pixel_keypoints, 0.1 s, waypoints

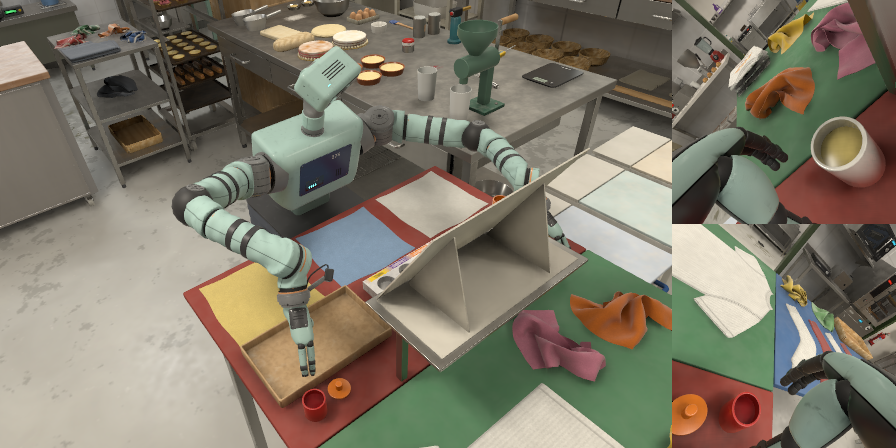R -56 267 1021, 7 78 62, 11 61 -78, 66, tips 13 1 105, 18 79 105, 4 79 105. L 571 72 1362, 7 78 63, -68 -42 60, 66, tips 13 0 105, 18 -79 106, 4 -79 105. Base. Camera 1828, -7 -78 -62

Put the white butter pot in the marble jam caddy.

R465635500470667502473722498t500500500i500500500m500499500 L715490493693528498721556488t500502500i500498500m500498500 B501500501
